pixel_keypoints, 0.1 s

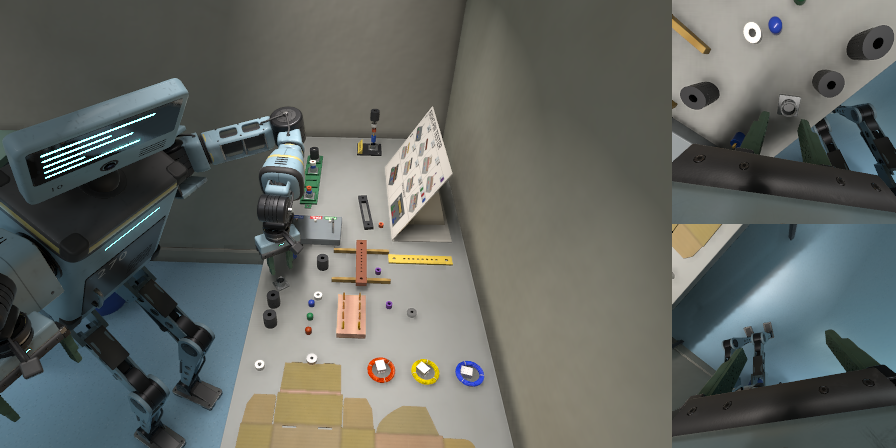R -494 269 771, 0 76 65, -45 58 -68, 110. L -153 119 1267, 0 75 66, -88 31 -36, 41. Base. Camera 983, 0 -76 -65

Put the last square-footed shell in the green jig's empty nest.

R177673500 L440528511434580509453569510 B500500500
